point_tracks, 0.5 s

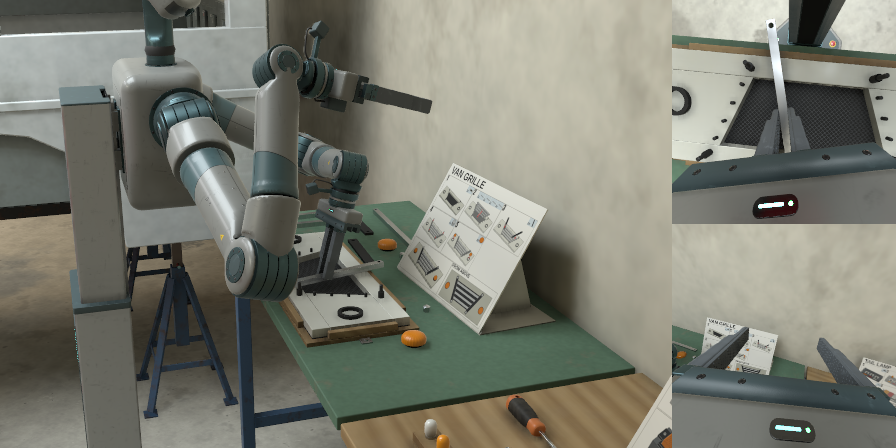R 124 -225 1635, 86 14 49, 46 23 -86, 128. L -26 116 2122, -23 96 17, -52 -27 81, 15. Base. Camera 816, -1 -95 -32
0: (346.8, 86.3, 1.576)
1: (382.3, 96.0, 1.698)
2: (424.6, 105.0, 1.571)
10: (335.8, 223.4, 2.102)
11: (320.5, 269.5, 2.136)
12: (328.0, 274.1, 2.108)
base: (0.000, 0.000, 0.000)

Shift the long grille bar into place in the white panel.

0: (347.0, 86.3, 1.576)
1: (382.4, 96.0, 1.698)
2: (424.8, 105.1, 1.571)
10: (334.2, 205.6, 2.095)
11: (320.6, 253.9, 2.118)
12: (328.6, 256.7, 2.100)
